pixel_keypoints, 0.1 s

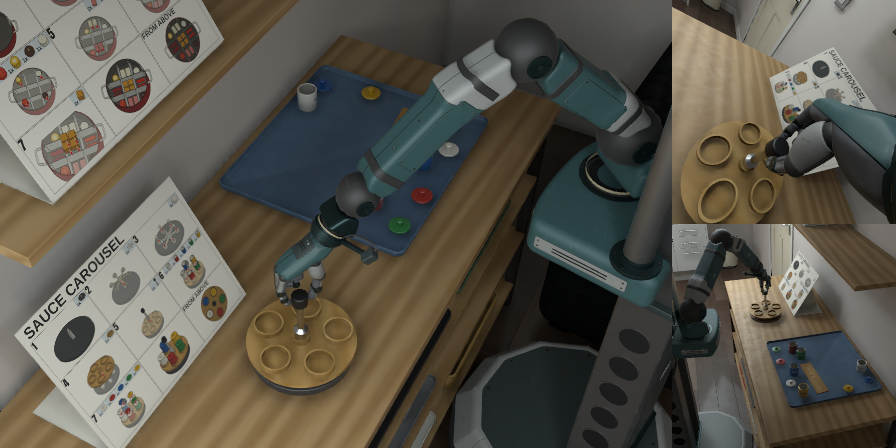R -66 130 1673, 0 69 73, -95 23 -22, 18, tips 15 23 125, 15 68 126, 6 43 74. Base. Camera 1473, 0 -69 -73

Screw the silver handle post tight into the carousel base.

R461540500468605499456608501t500506500i500492499m500500499 B500500500
